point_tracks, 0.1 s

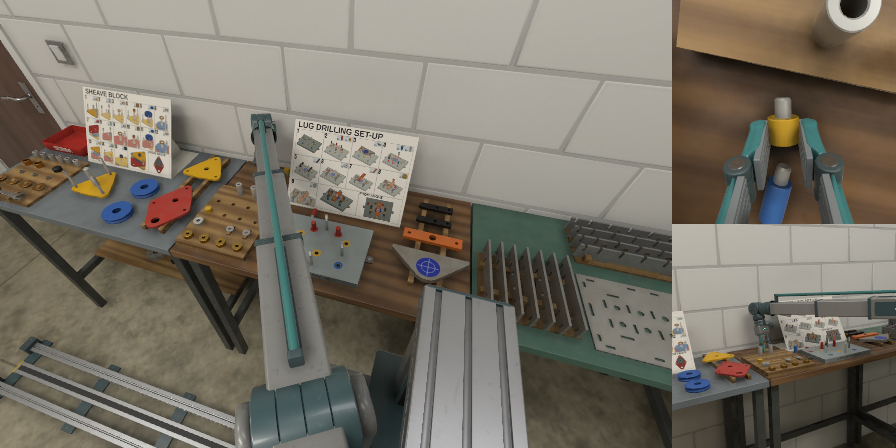R -262 -154 1214, -1 87 50, -100 -3 4, 22. Base. Camera 786, 0 -70 -72
0: (264.1, 152.9, 1.154)
1: (272.6, 183.4, 1.213)
2: (262.0, 183.0, 1.215)
base: (0.000, 0.000, 0.000)

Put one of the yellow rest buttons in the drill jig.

0: (261.4, 146.8, 1.119)
1: (271.7, 177.7, 1.180)
2: (263.6, 177.8, 1.185)
